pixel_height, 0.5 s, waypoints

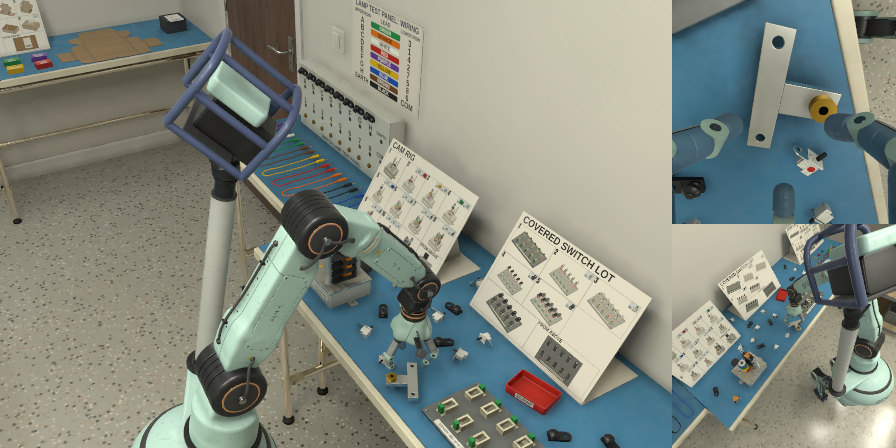R 161 1209 1241, -6 100 8, -93 -8 36, 67, tips 0 -42 146, 35 21 147, -36 20 147. Base. Camera 1284, 0 55 83, 100 1 0

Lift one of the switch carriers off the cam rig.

R392325114514608541575t500460500i536521499m465521499 B500500500
